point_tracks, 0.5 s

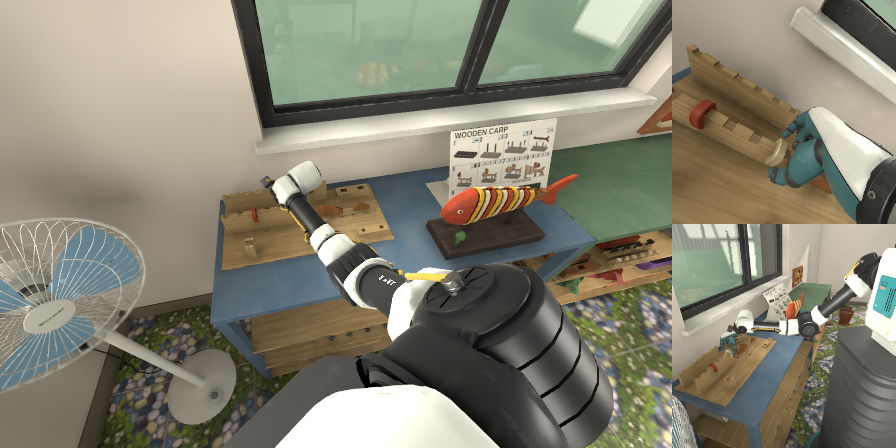R -145 -68 907, -14 67 73, -22 -74 64, 35, tips 15 12 124, 15 80 125, 6 44 74, -10 40 66, -21 39 60. Base. Head -43 49. Camera 740, 0 -65 -76
0: (293.5, 175.0, 0.820)
1: (293.6, 208.8, 0.890)
2: (291.7, 197.8, 0.924)
3: (0.015, 0.012, 0.124)
4: (0.015, 0.080, 0.125)
5: (0.006, 0.044, 0.074)
6: (-0.010, 0.040, 0.066)
7: (-0.021, 0.039, 0.060)
base: (0.000, 0.000, 0.000)
head: (-0.750, 0.855)

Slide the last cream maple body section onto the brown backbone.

0: (294.1, 178.8, 0.830)
1: (293.9, 210.6, 0.904)
2: (292.4, 202.0, 0.931)
3: (0.015, 0.019, 0.124)
4: (0.015, 0.070, 0.125)
5: (0.006, 0.043, 0.074)
7: (-0.021, 0.039, 0.059)
